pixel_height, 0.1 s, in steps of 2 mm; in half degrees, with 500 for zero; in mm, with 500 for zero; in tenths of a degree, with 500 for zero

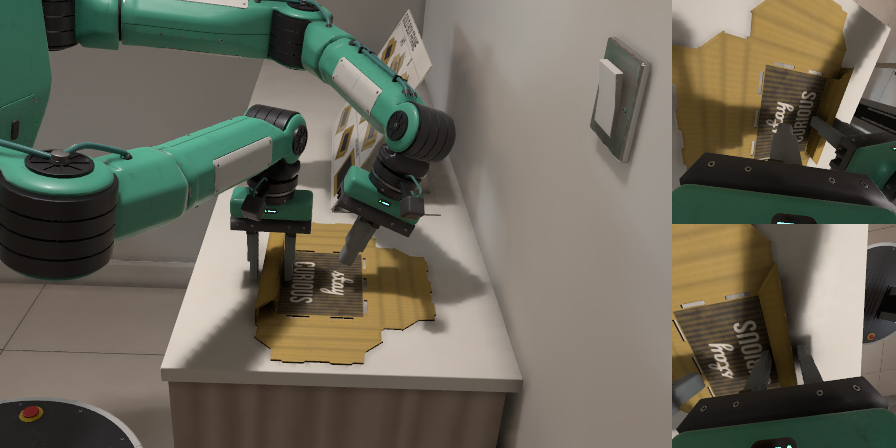R -74 568 917, -2 100 -1, -100 -2 1, 38. L 36 537 913, -42 91 0, -91 -42 0, 0. Base. Camera 1389, 2 47 88, 100 -3 0

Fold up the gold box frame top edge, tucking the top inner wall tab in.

R272253424500500497500 L352249430500500497500 B500500500
